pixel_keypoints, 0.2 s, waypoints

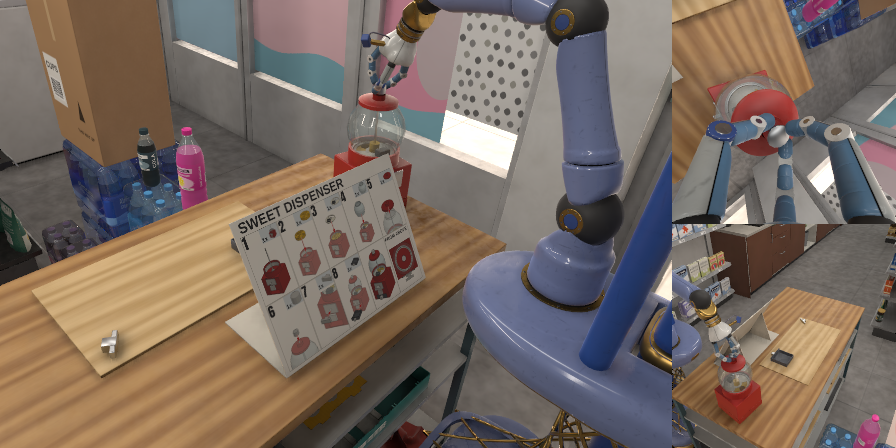R 103 -344 1268, -38 53 76, 23 -74 63, 20, tips 0 -21 146, 8 6 141, -19 13 147. Base. Camera 766, 5 -83 -56

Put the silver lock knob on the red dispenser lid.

R562230501540299497542282501t500494500i506503501m495501500 B500500500
